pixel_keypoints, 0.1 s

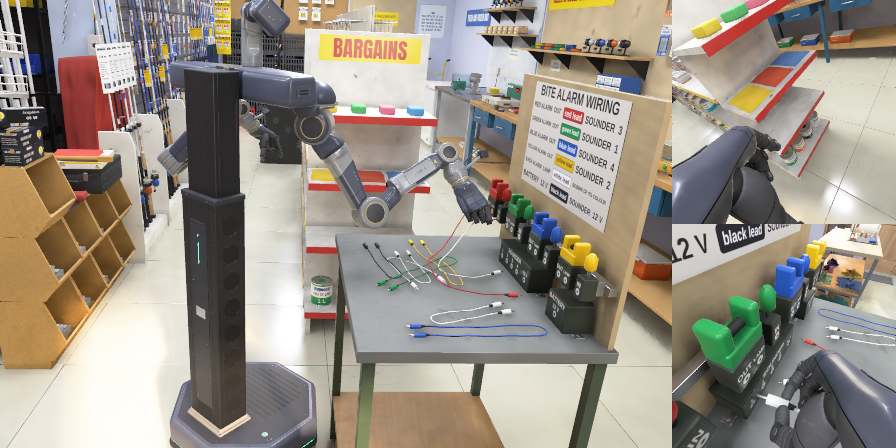R 457 -5 1674, 43 77 47, 17 44 -88, 0, tips 18 35 106, 18 56 108, 6 45 64, -10 43 57, -22 41 51. L -249 -259 2143, 18 96 20, -52 26 -81, 72, tips 15 12 123, 15 -106 124, 6 -44 74, -10 -40 66, -21 -39 59. Base. Camera 661, 5 -94 -33

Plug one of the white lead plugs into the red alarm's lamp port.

R632437517643482516645484521t502514492i503486491m500500500r500500500l500500500 L429354500t500500500i500500500m500500500r500500500l499500500
